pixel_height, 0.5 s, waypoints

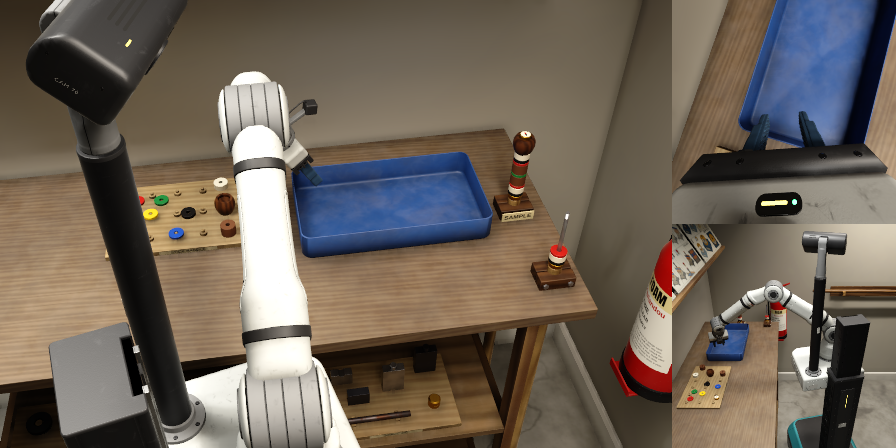R -75 1027 1281, 43 87 23, 49 -1 -87, 42. Base. Camera 1138, -1 68 74, 100 2 0

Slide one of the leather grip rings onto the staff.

R253163093500481500500 B500500500
